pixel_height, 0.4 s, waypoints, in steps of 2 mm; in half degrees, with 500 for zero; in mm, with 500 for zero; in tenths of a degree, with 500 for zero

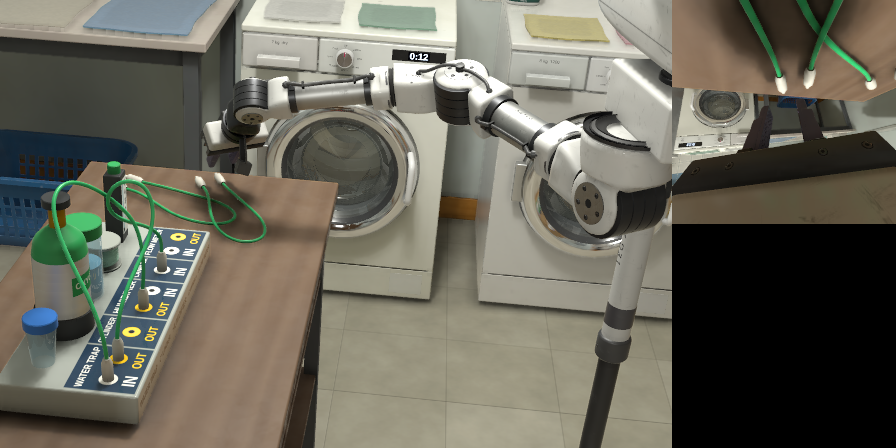R -175 837 1878, -29 76 59, -89 2 -46, 34. Base. Camera 1735, 2 46 89, 100 -5 0

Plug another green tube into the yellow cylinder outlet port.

R219176429496506498492 B500500500
